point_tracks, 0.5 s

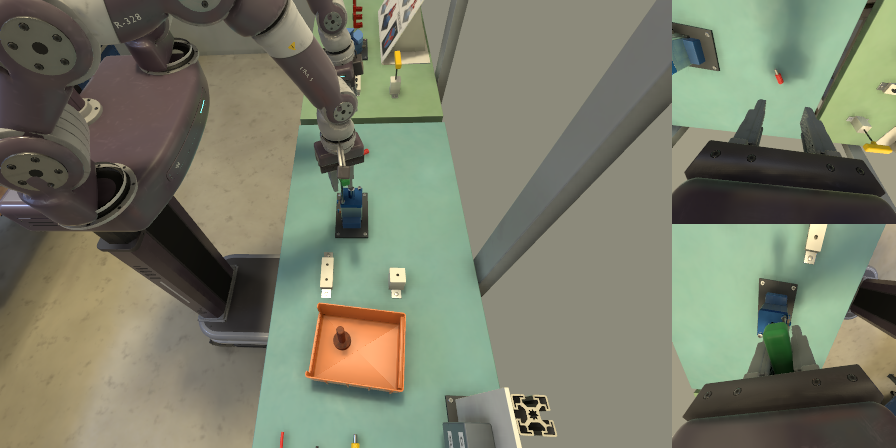R 13 -98 747, 7 53 84, -95 28 -10, 24. L 43 -335 860, 24 49 83, 4 -87 50, 50. Base. Camera 1602, -6 -53 -85
0: (337.5, 143.3, 0.646)
1: (349.4, 178.8, 0.749)
2: (331.7, 183.8, 0.745)
10: (340.8, 57.9, 0.760)
11: (351.2, 90.5, 0.878)
12: (350.7, 107.9, 0.843)
base: (0.000, 0.000, 0.000)

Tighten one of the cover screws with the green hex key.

0: (338.0, 143.8, 0.647)
1: (343.4, 184.0, 0.744)
2: (337.5, 179.4, 0.752)
10: (340.9, 57.9, 0.760)
11: (351.2, 90.5, 0.878)
12: (350.8, 107.9, 0.843)
